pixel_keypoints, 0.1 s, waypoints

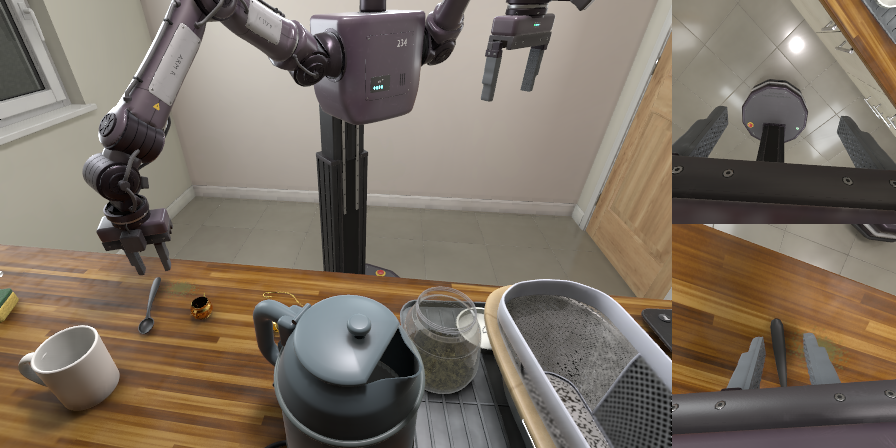R -368 84 709, 0 78 63, 97 -16 19, 38. L 326 -255 663, 3 84 55, -84 32 -44, 110. Camera 495, -3 -84 -54

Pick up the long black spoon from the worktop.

R297492502303566502333558503 L687188501648306501691290501
